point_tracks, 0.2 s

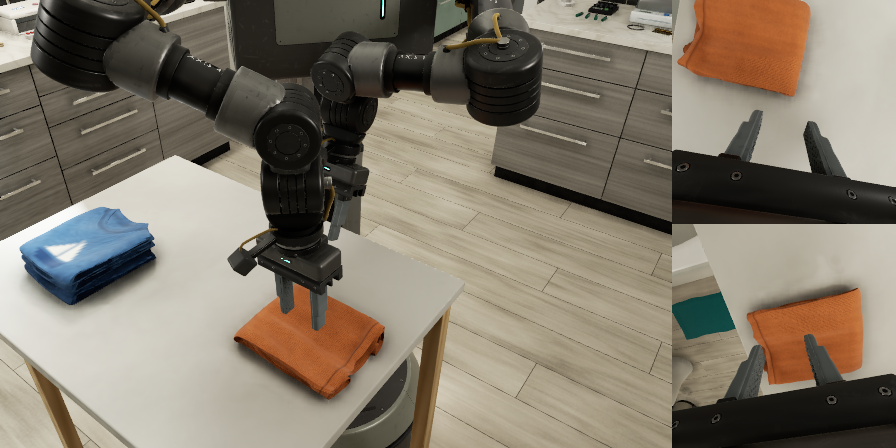R -47 124 825, 2 83 56, -80 -32 51, 47. L -27 5 997, -23 93 30, -79 -36 49, 49. Base. Camera 702, 0 -82 -58
0: (296.5, 241.8, 0.758)
1: (320.3, 320.3, 0.808)
2: (283.9, 301.3, 0.842)
10: (335.3, 158.6, 0.962)
11: (303.5, 218.7, 1.014)
12: (335.0, 233.2, 0.980)
base: (0.000, 0.000, 0.000)

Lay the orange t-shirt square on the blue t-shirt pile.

0: (280.3, 236.4, 0.763)
1: (303.2, 314.1, 0.815)
2: (267.7, 294.6, 0.848)
10: (335.5, 158.6, 0.962)
11: (303.7, 218.8, 1.014)
12: (335.3, 233.3, 0.980)
